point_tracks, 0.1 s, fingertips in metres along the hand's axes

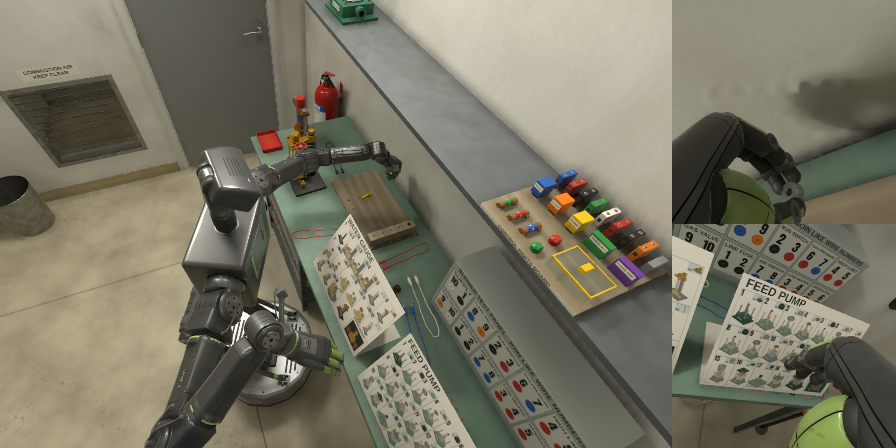R -52 332 886, -5 60 80, 100 8 0, 96, tips 15 -12 123, 21 106 124, 4 106 125, -13 107 122, -28 104 102. L 256 -220 1639, -6 59 80, -81 45 -39, 10, tips 16 -35 124, 23 -60 125, 6 -59 125, -10 -42 56, -22 -42 51. Base. Camera 2114, 4 -60 -80
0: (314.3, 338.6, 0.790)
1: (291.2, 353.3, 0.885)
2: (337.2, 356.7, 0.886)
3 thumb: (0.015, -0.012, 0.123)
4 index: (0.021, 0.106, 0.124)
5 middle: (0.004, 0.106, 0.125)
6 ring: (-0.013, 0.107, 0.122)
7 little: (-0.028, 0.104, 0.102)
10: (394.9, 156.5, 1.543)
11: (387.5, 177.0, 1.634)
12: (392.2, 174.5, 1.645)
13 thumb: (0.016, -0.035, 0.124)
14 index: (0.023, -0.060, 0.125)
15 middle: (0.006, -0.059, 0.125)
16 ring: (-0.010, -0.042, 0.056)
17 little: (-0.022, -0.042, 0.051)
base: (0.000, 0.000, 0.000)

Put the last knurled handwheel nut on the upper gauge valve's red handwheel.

0: (314.1, 338.4, 0.790)
1: (291.0, 353.1, 0.886)
2: (337.0, 356.5, 0.886)
10: (395.4, 148.3, 1.501)
11: (388.5, 169.3, 1.594)
12: (391.9, 167.7, 1.601)
13 thumb: (0.016, -0.053, 0.117)
14 index: (0.022, -0.052, 0.122)
15 middle: (0.005, -0.049, 0.120)
16 ring: (-0.011, -0.043, 0.055)
17 little: (-0.021, -0.041, 0.051)
